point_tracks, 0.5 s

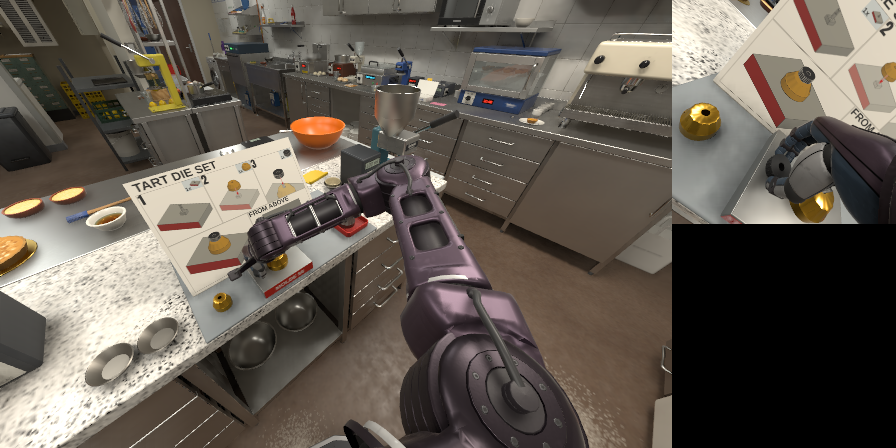R -198 120 590, 0 76 66, -66 -49 57, 24, tips 13 22 104, 20 58 105, 5 59 105, -8 34 52, -17 33 47. Base. Head -43 41. Camera 533, 0 -76 -65
0: (246.1, 236.0, 0.512)
1: (262.1, 274.8, 0.578)
2: (254.0, 264.5, 0.603)
3: (0.013, 0.022, 0.104)
4: (0.020, 0.058, 0.105)
5: (0.005, 0.059, 0.105)
6: (-0.008, 0.034, 0.052)
7: (-0.017, 0.033, 0.047)
base: (0.000, 0.000, 0.000)
head: (-0.745, 0.711)

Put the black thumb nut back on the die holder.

0: (245.0, 232.5, 0.505)
1: (260.0, 270.3, 0.575)
2: (254.5, 263.5, 0.592)
3: (0.014, 0.030, 0.103)
4: (0.019, 0.054, 0.104)
5: (0.005, 0.055, 0.104)
6: (-0.008, 0.034, 0.050)
7: (-0.017, 0.033, 0.044)
